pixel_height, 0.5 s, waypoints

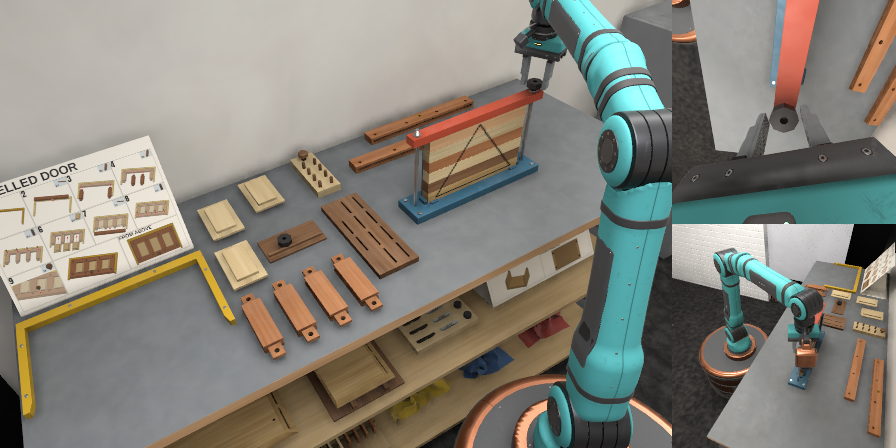R 452 651 1239, 0 100 -1, -77 0 64, 44. Base. Camera 915, -5 66 75, 100 8 0

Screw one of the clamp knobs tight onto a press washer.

R534081264501360500500
